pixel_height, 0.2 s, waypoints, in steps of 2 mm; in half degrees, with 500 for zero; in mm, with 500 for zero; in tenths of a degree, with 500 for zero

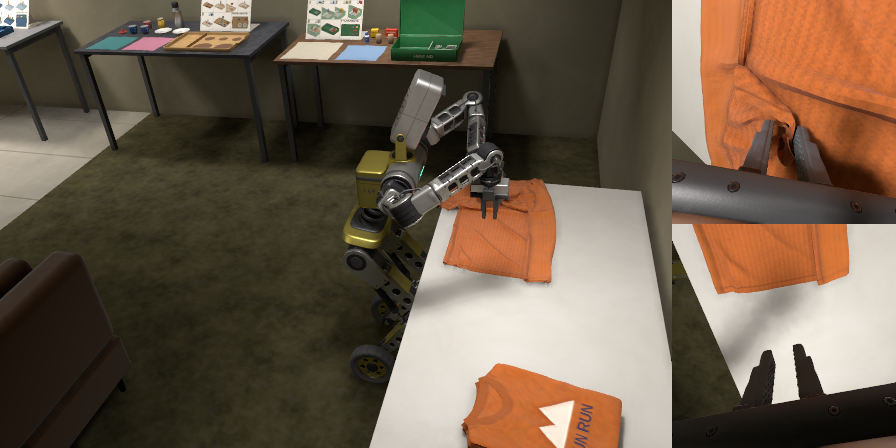R 386 1060 1518, 5 100 -1, 95 -5 -30, 22. L 555 1317 1989, 53 83 -17, -79 56 25, 25. Base. Camera 2133, -5 57 82, 100 9 0

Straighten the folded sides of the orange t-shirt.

R489214536499500498500 L497186432503500509500 B500500500
